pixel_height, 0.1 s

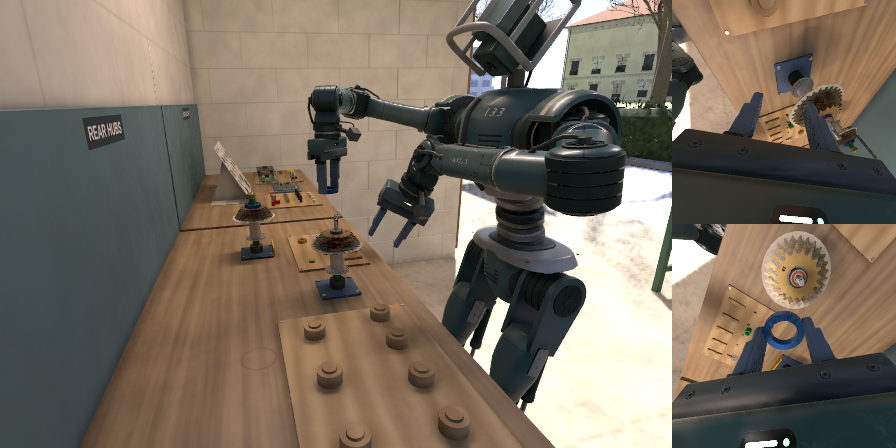R -22 205 958, 0 100 -1, -51 -1 -86, 45. L 105 291 831, -40 87 29, -90 -44 6, 52. Base. Camera 453, -1 30 95, 100 2 0

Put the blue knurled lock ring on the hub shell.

R333190248500478500491 L387242147490539532500
